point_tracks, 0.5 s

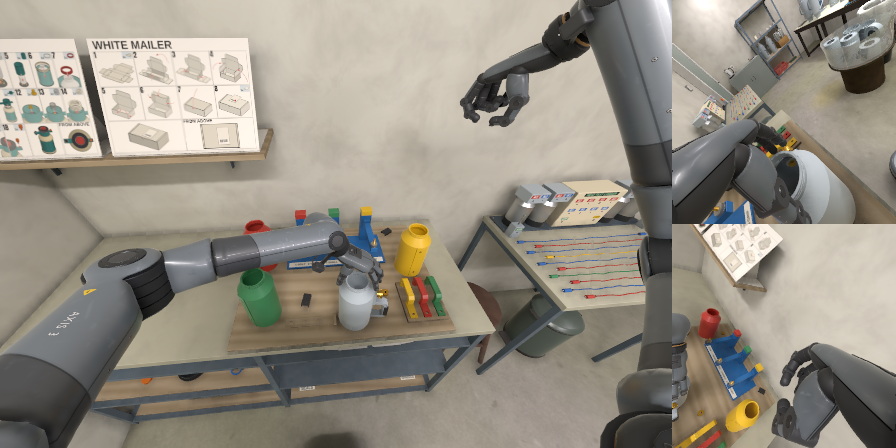R 298 -202 461, 1 75 66, -49 -57 66, 7, tips 17 30 107, 25 63 109, 6 44 75, -13 40 66. L 64 172 672, 0 75 66, -100 -5 6, 91, tips 17 7 123, 28 -100 125, 6 -100 125, -17 -101 121. Base. Head -5 41. Camera 795, 0 -75 -66
0: (513.0, 47.9, 0.382)
1: (489.2, 124.7, 0.453)
2: (476.9, 120.9, 0.470)
3: (0.017, 0.030, 0.107)
4: (0.025, 0.063, 0.109)
5: (0.006, 0.044, 0.075)
6: (-0.013, 0.040, 0.066)
10: (359.8, 254.6, 0.593)
11: (338.1, 280.4, 0.675)
12: (375.9, 282.8, 0.669)
13: (0.017, 0.007, 0.123)
14: (0.028, -0.100, 0.125)
15: (0.006, -0.100, 0.125)
16: (-0.017, -0.101, 0.121)
base: (0.000, 0.000, 0.000)
head: (-0.086, 0.721)

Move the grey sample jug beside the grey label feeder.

0: (512.9, 47.9, 0.382)
1: (489.1, 124.6, 0.453)
2: (476.9, 120.9, 0.470)
3: (0.018, 0.029, 0.108)
4: (0.026, 0.064, 0.109)
5: (0.006, 0.044, 0.074)
10: (359.9, 254.6, 0.593)
11: (341.4, 280.6, 0.675)
12: (372.5, 282.6, 0.670)
13: (0.017, -0.004, 0.124)
14: (0.028, -0.091, 0.125)
15: (0.006, -0.093, 0.125)
16: (-0.017, -0.094, 0.121)
head: (-0.085, 0.721)
